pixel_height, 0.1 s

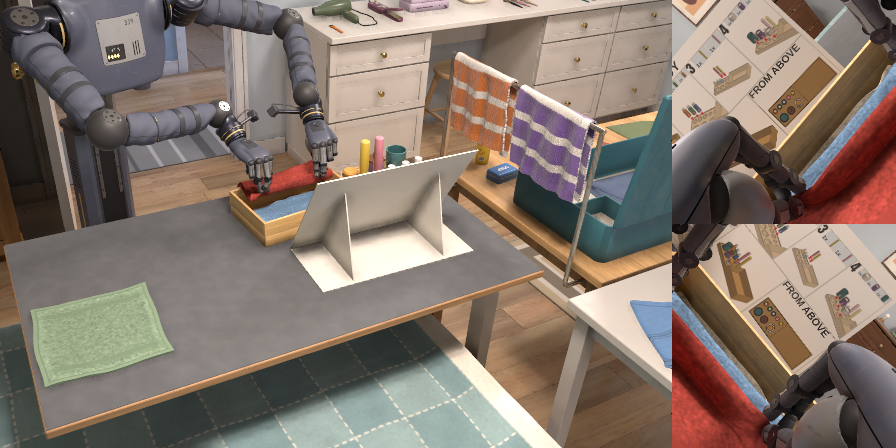R -158 903 1603, 16 96 -24, 77 -28 -58, 0, tips 16 33 124, 24 48 125, 6 44 124, -10 43 56, -22 42 51. L -16 903 1698, 16 96 -24, -25 28 93, 0, tips 14 -36 125, 25 -50 126, 8 -52 126, -10 -43 56, -22 -42 51. Base. Camera 1004, 2 53 85, 100 -3 0

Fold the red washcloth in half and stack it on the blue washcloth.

R266193090497500498500t502530487i495485493m498488493r500500500l500500500 L322177090497500498500t505465483i493518492m497516490r500500500l501501500 B500500500
